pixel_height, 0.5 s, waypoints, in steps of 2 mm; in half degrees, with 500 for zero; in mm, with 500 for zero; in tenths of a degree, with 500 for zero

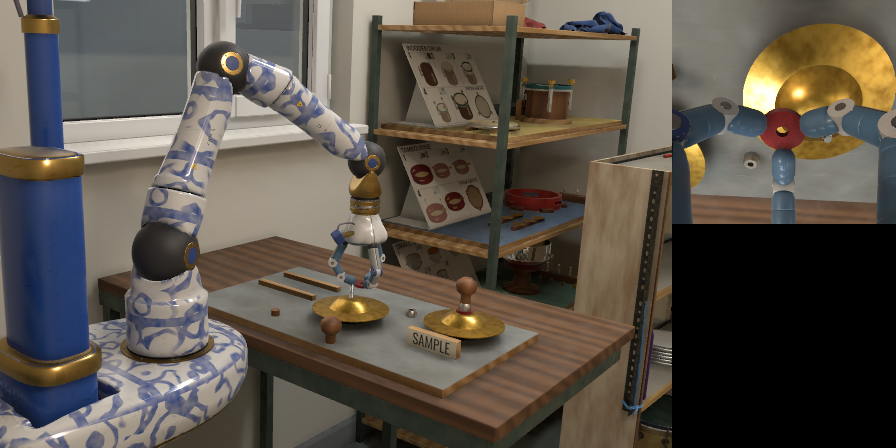R 67 468 1466, 0 100 -1, -40 1 91, 27, tips 0 -22 132, 18 11 132, -18 10 132. Base. Camera 1433, 1 23 97, 100 -3 0

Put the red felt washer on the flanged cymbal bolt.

R351277484501491500486t500503499i496498498m504499499
